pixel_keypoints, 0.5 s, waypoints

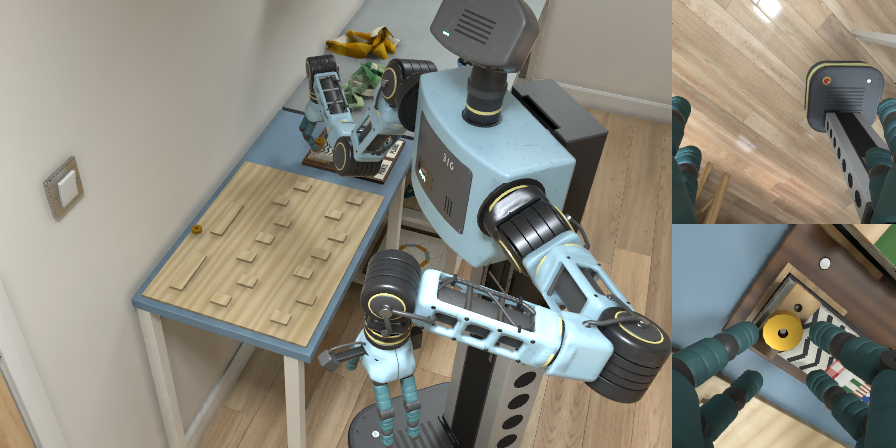R -39 -223 2066, -1 74 67, 95 -20 23, 30, tips 19 -23 131, 19 23 131, -19 23 131, -19 -23 131. L 63 238 1068, -1 74 67, -35 -63 69, 112, tips 19 66 131, 19 -66 131, -19 -66 131, -19 66 131. Base. Camera 1288, 2 -74 -67

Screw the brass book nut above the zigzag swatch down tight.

R489314506489379499490360514i500500501m500500500r500500500 L549670500526700500563810500 B500500500
